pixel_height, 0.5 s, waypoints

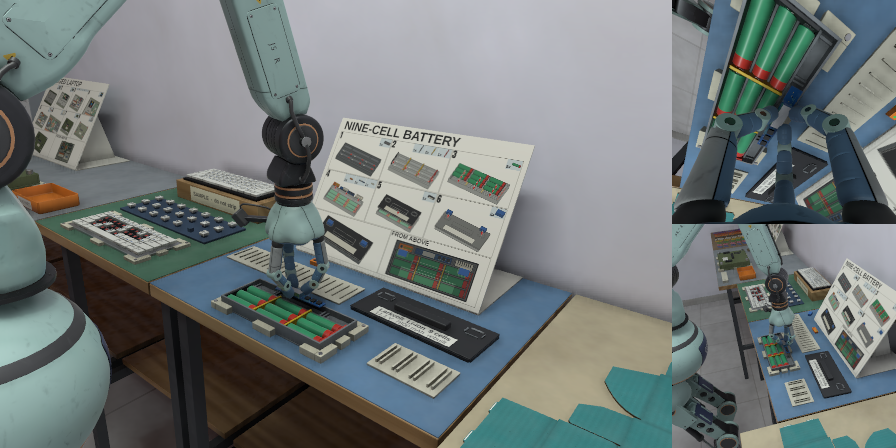R -59 400 795, 1 100 2, 64 -3 77, 15, tips 0 -16 147, 13 7 147, -13 8 147. Base. Camera 442, 1 34 94, 100 -2 0

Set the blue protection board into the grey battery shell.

R295286039500502498485t500506498i498495498m502496499 B500500500
